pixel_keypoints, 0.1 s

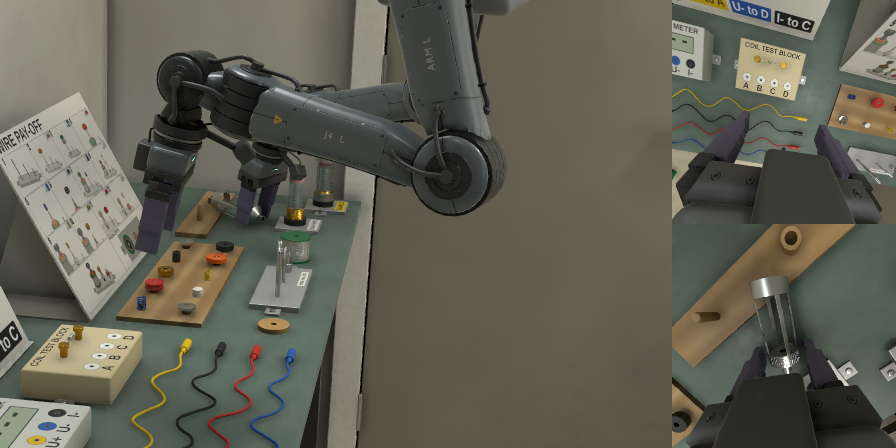R -162 -21 2194, -26 88 40, 56 -21 80, 56. L -236 9 1472, -26 92 29, 5 -28 96, 94. Base. Camera 641, 6 -96 -29

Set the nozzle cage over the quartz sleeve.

R431400500409486505425479495 L340381500
